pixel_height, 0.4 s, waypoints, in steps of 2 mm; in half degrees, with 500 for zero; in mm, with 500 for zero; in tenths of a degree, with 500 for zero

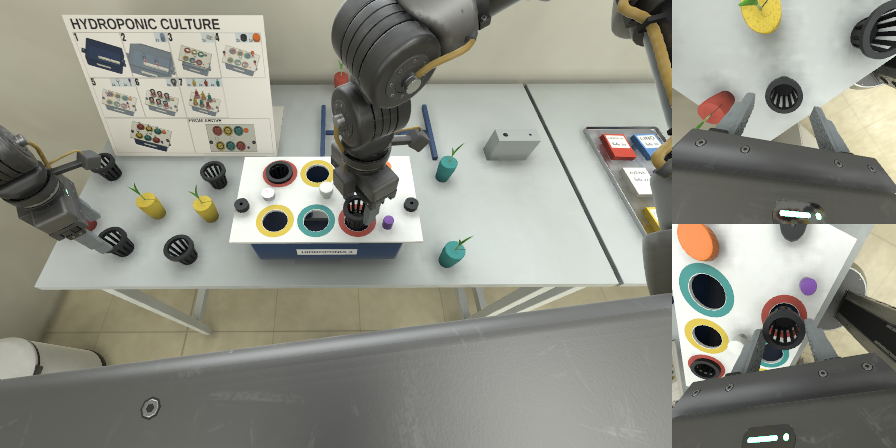R 41 452 292, 0 100 -1, 55 -1 -84, 54. L -460 508 270, 0 100 0, 58 0 -82, 75. Base. Camera 1445, 0 87 49, 100 0 0

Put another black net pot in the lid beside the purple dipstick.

R356215478501500500512 L096230468 B500500500
